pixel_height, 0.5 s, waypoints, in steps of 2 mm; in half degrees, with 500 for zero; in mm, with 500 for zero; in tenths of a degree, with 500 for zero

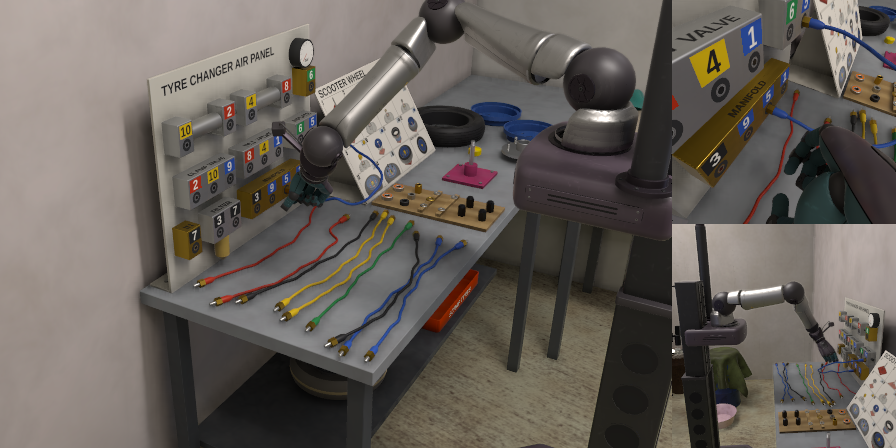R -95 701 1484, -50 87 7, 36 13 92, 11, tips 17 28 106, 17 66 108, 7 43 74, -10 40 66, -21 39 59. Base. Camera 1616, 0 45 89, 100 -1 0

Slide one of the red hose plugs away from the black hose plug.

R241262428512473494500t500500500i500500500m500500499r500500500l501500500 B500500500
